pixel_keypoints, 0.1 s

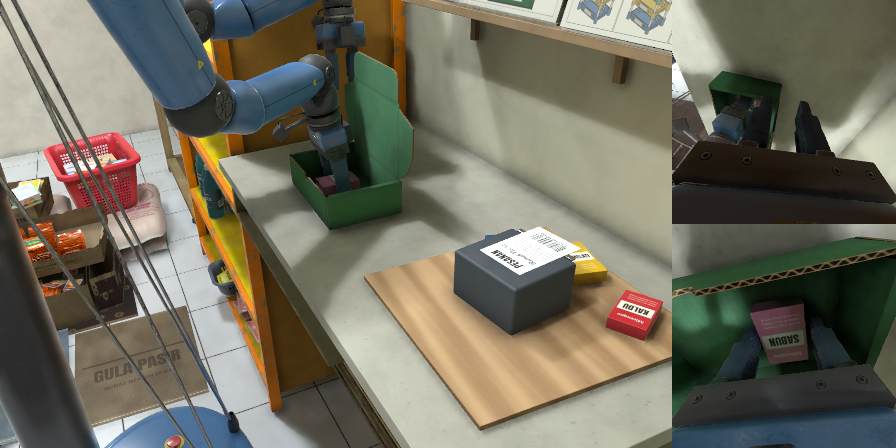R 3 -89 1218, 20 83 52, -35 -44 83, 62. L 17 -302 1282, 8 96 28, 93 -17 31, 31. Base. Camera 1401, -6 -87 -48

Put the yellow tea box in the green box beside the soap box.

R487327485 L503202500 B500500500
